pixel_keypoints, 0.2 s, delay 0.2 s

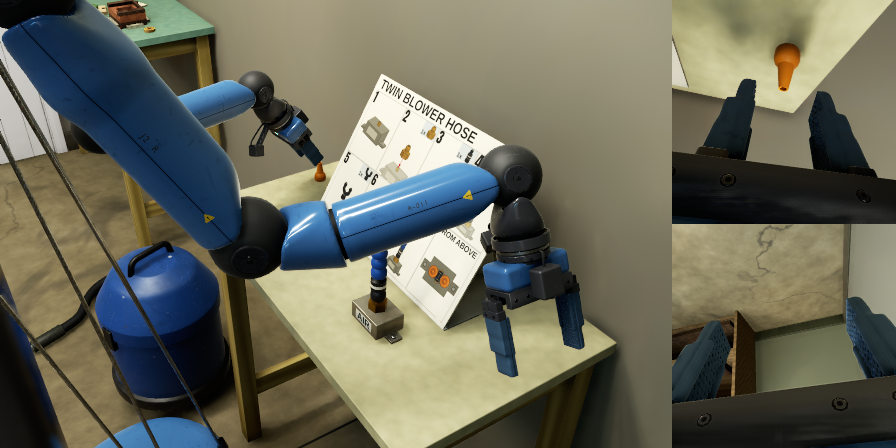R 255 158 823, 21 96 15, 90 -26 36, 94. L -61 -158 1487, 45 49 74, -61 -44 66, 44. Camera 779, -1 -83 -56

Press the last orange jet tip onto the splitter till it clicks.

R686550500 L455358518473396517490412517
